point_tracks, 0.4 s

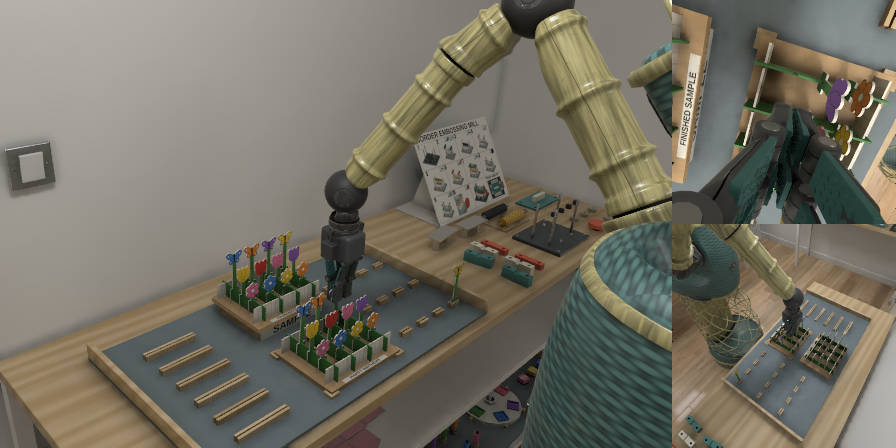R 8 144 1336, -6 90 42, 71 34 -62, 2. Base. Camera 833, 5 -91 -42
0: (341.9, 240.0, 1.285)
1: (334.9, 288.0, 1.343)
2: (342.2, 292.1, 1.329)
base: (0.000, 0.000, 0.000)

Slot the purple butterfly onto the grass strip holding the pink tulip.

0: (341.9, 240.1, 1.285)
1: (332.3, 286.5, 1.348)
2: (344.9, 293.6, 1.324)
